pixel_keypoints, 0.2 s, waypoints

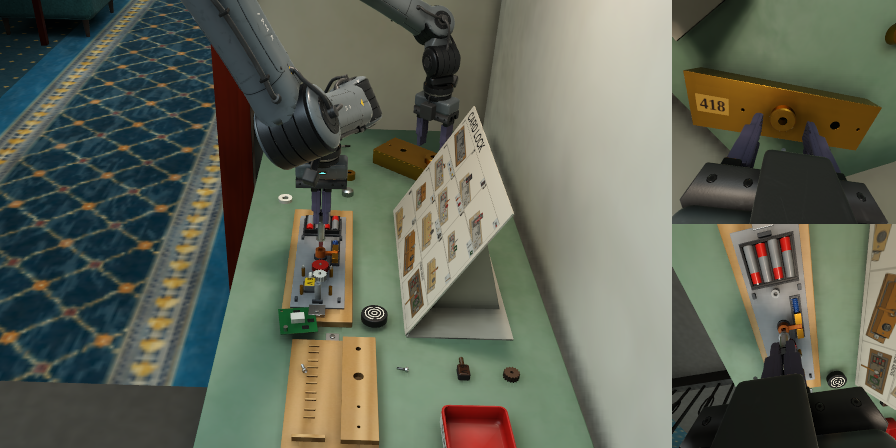R -29 -16 1369, -2 84 55, 100 3 -1, 7. L 233 -193 1700, -1 84 55, -76 -37 54, 55. Base. Camera 849, 2 -84 -54

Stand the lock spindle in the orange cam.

R485408500480489501489489501 L600309500 B500500500
